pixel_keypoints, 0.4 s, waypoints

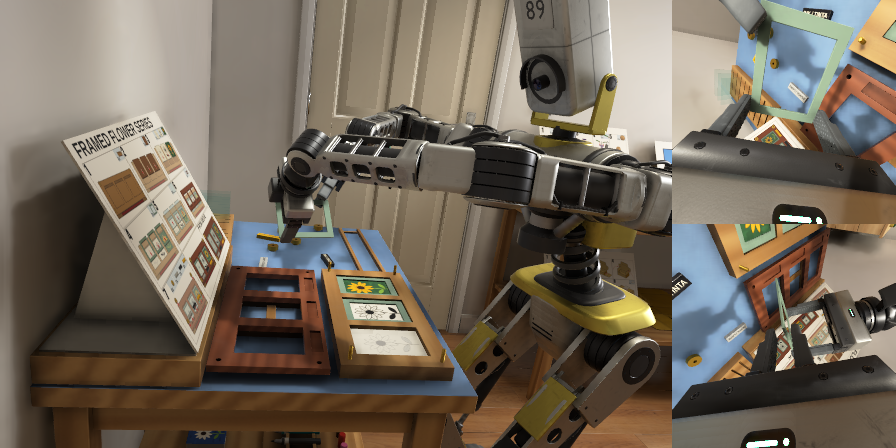R -29 -54 1019, -42 73 -54, 29 -46 -84, 20. L -101 -15 960, -29 46 84, 15 89 -44, 84. Base. Camera 403, 10 -95 -28

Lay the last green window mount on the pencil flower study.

R475380560444443597447438596 L499472399486583360480522398 B500500500
